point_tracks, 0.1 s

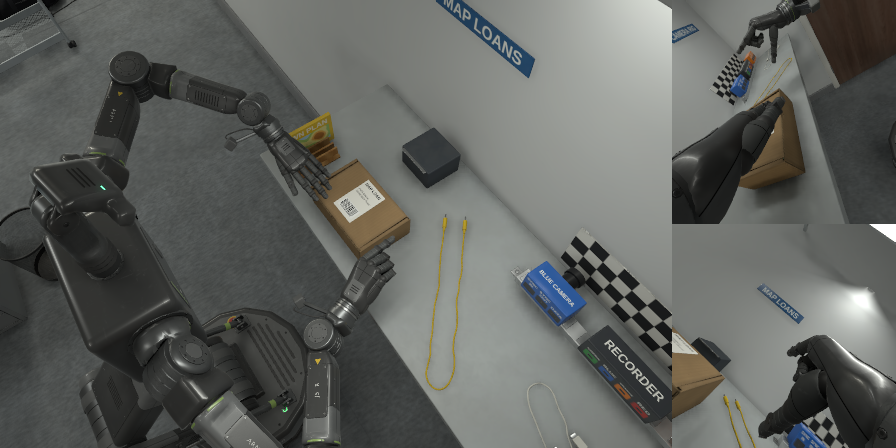R 109 84 1101, 65 -29 70, 17 -84 -51, 71, tips 15 -12 123, 15 106 124, 6 43 74, -10 40 66, -22 39 60. L -101 -109 1304, 20 55 81, -67 -53 53, 29, tips 56 -104 74, 27 -144 97, 4 -152 103, -18 -145 97, -39 -121 87. Base. Camera 1185, -10 -48 -87
0: (349.8, 281.0, 1.018)
1: (379.5, 277.1, 1.125)
2: (388.5, 244.0, 1.078)
3: (0.015, -0.012, 0.123)
4: (0.015, 0.106, 0.124)
5: (0.006, 0.043, 0.074)
6: (-0.010, 0.040, 0.066)
7: (-0.022, 0.039, 0.060)
10: (283.6, 151.0, 1.208)
11: (290.9, 177.2, 1.317)
12: (302.6, 186.1, 1.291)
13: (0.056, -0.104, 0.074)
14: (0.027, -0.144, 0.097)
15: (0.004, -0.152, 0.103)
16: (-0.018, -0.145, 0.097)
17: (-0.039, -0.121, 0.087)
base: (0.000, 0.000, 0.000)

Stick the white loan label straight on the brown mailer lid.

0: (349.7, 280.9, 1.018)
1: (379.4, 277.1, 1.125)
2: (388.4, 244.0, 1.078)
4: (0.015, 0.105, 0.124)
6: (-0.010, 0.040, 0.065)
7: (-0.021, 0.039, 0.060)
10: (265.2, 146.3, 1.185)
11: (274.1, 173.4, 1.294)
12: (285.5, 182.5, 1.268)
14: (0.027, -0.145, 0.095)
15: (0.004, -0.153, 0.103)
16: (-0.017, -0.144, 0.097)
17: (-0.040, -0.124, 0.084)
